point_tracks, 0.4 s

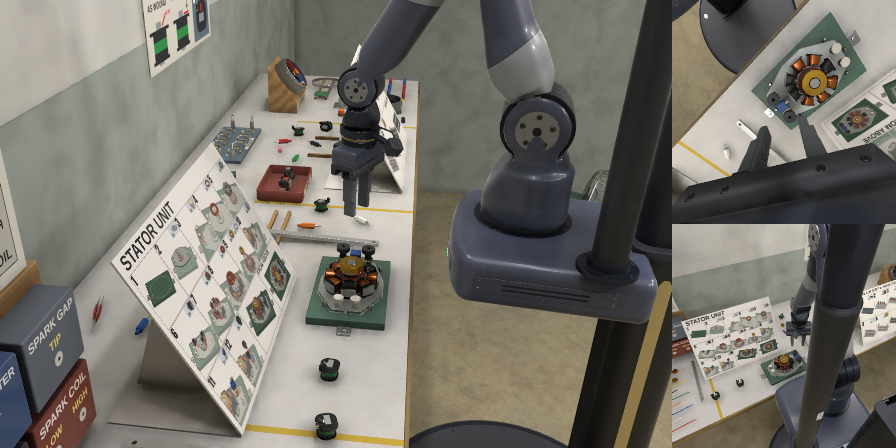R 38 -36 1236, -2 89 45, -53 37 -76, 39. Base. Camera 1483, 2 -89 -46
0: (358.3, 141.6, 1.181)
1: (363.9, 198.1, 1.258)
2: (347.5, 209.3, 1.213)
base: (0.000, 0.000, 0.000)

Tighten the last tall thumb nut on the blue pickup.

0: (374.0, 120.7, 1.156)
1: (381.9, 177.6, 1.241)
2: (359.8, 192.5, 1.180)
